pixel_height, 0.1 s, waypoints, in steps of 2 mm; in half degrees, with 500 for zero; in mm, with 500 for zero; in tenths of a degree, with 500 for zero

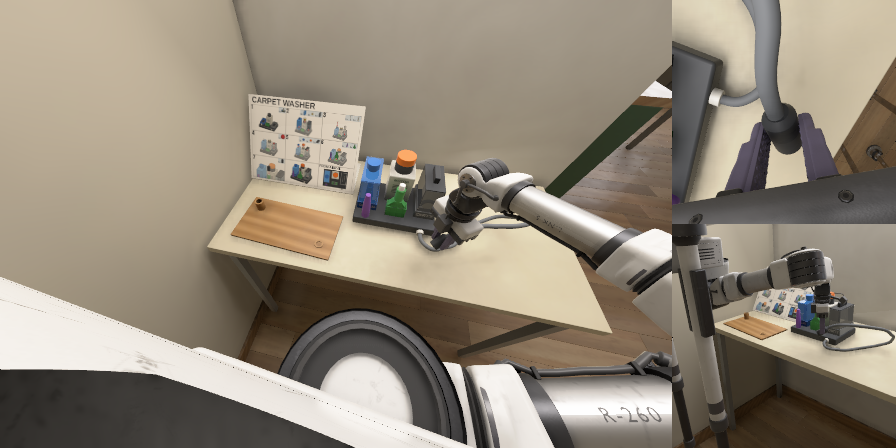R 284 511 332, 2 100 2, 37 1 -93, 27. Base. Camera 1380, 0 80 60, 100 0 0

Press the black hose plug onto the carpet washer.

R438236437503491492488 B500500500
